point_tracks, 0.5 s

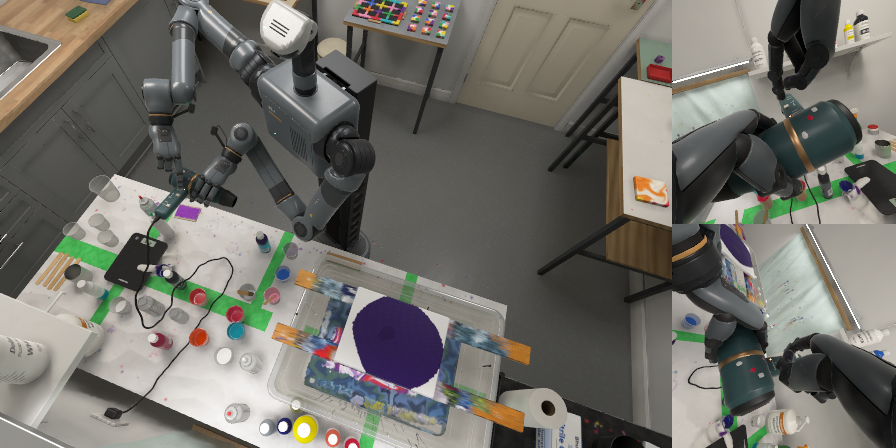R -496 -161 1070, -31 65 69, 40 75 -53, 0, tips 36 77 94, 30 110 121, 6 40 65, -13 37 59. L -424 -104 1138, -52 60 60, 20 -59 78, 60, tips 16 -12 125, 28 -96 126, 6 -82 126, -16 -89 121. Base. Camera 1365, 1 -46 -89
0: (170.2, 137.0, 0.986)
1: (170.4, 167.4, 1.075)
2: (171.4, 171.9, 1.064)
3: (0.036, 0.077, 0.094)
4: (0.030, 0.110, 0.121)
5: (0.006, 0.040, 0.065)
6: (-0.013, 0.037, 0.059)
10: (215.0, 164.4, 1.066)
11: (209.1, 184.3, 1.169)
12: (196.7, 197.4, 1.107)
13: (0.016, -0.012, 0.125)
14: (0.028, -0.096, 0.126)
15: (0.006, -0.082, 0.126)
16: (-0.016, -0.089, 0.121)
base: (0.000, 0.000, 0.000)

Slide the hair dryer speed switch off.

0: (170.4, 137.6, 0.988)
1: (170.6, 167.9, 1.077)
2: (171.6, 172.3, 1.066)
3: (0.036, 0.077, 0.095)
4: (0.030, 0.109, 0.121)
6: (-0.013, 0.037, 0.060)
10: (215.6, 163.9, 1.065)
11: (208.4, 185.1, 1.162)
12: (198.4, 195.7, 1.111)
13: (0.023, -0.060, 0.114)
14: (0.031, -0.070, 0.128)
15: (0.004, -0.061, 0.119)
16: (-0.017, -0.089, 0.121)
